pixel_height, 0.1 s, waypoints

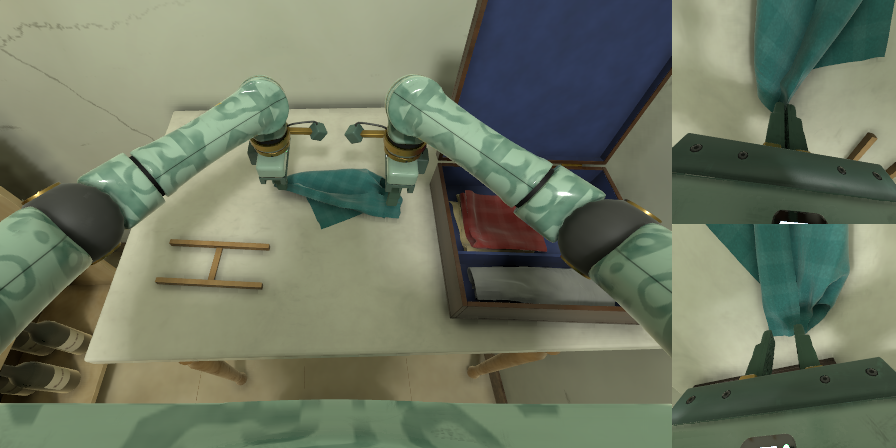R 111 512 391, 0 100 0, 7 0 100, 26. L -113 532 435, 0 100 8, -1 8 -100, 2. Base. Head 0 58. Camera 567, 0 85 53, 100 0 0

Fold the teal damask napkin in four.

R391191058499500500500 L281182035500500500502 B500500501 E502500
